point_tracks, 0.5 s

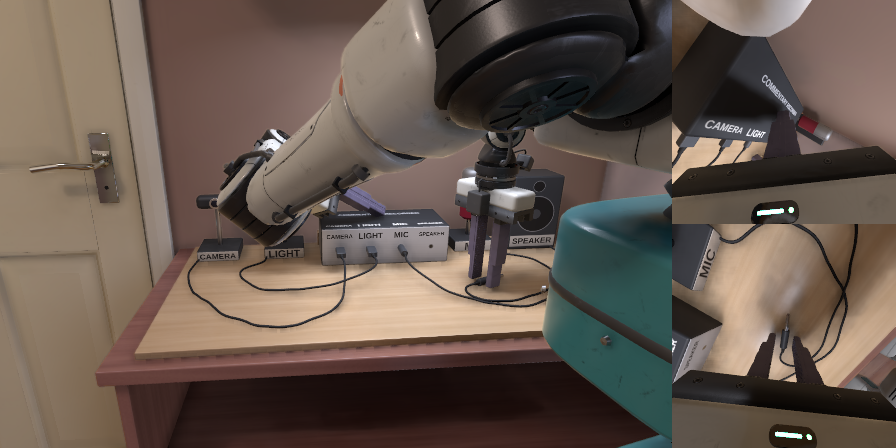R 264 92 792, 0 95 32, 48 28 -83, 31. L 84 -29 908, 74 37 57, 18 -92 36, 0. Base. Camera 369, -1 -95 -32
0: (490.5, 210.1, 0.753)
1: (472.6, 269.2, 0.813)
2: (494.2, 279.9, 0.771)
10: (333.0, 184.4, 0.840)
11: (377.0, 204.4, 0.912)
12: (375.5, 213.3, 0.904)
base: (0.000, 0.000, 0.000)

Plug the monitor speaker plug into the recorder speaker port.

0: (489.4, 211.8, 0.756)
1: (478.1, 273.9, 0.802)
2: (486.6, 278.1, 0.786)
10: (334.1, 192.2, 0.845)
11: (377.2, 213.4, 0.916)
12: (375.7, 222.2, 0.908)
